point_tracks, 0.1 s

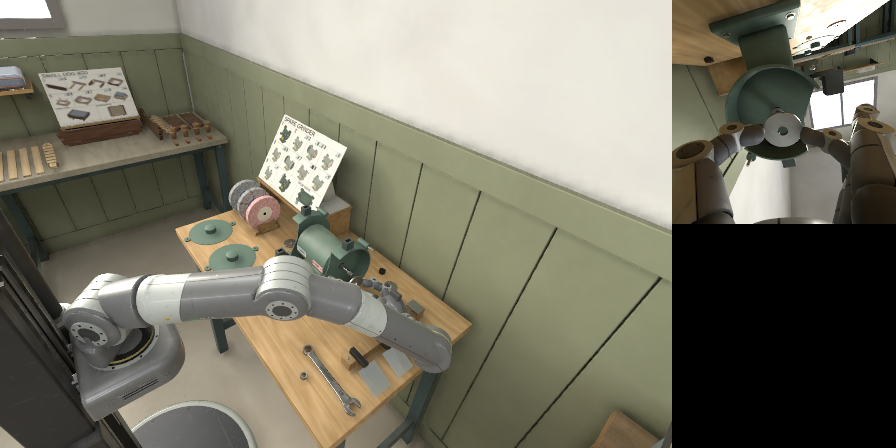R 56 174 983, -61 -44 66, -76 8 -65, 43, tips 0 -36 158, 30 102 174, 0 30 160, -30 95 176. Base. Camera 882, 5 -81 -58
0: (383.8, 307.9, 0.903)
1: (362.1, 280.9, 1.003)
2: (346.6, 285.1, 0.962)
3: (0.000, -0.036, 0.158)
4: (0.030, 0.102, 0.174)
5: (0.000, 0.030, 0.160)
6: (-0.030, 0.095, 0.176)
base: (0.000, 0.000, 0.000)

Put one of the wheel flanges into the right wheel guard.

0: (382.8, 303.2, 0.924)
1: (359.4, 276.4, 1.015)
2: (348.1, 279.5, 0.983)
3: (0.000, -0.030, 0.156)
4: (0.030, 0.107, 0.170)
5: (0.000, 0.021, 0.157)
6: (-0.030, 0.095, 0.177)
base: (0.000, 0.000, -0.001)
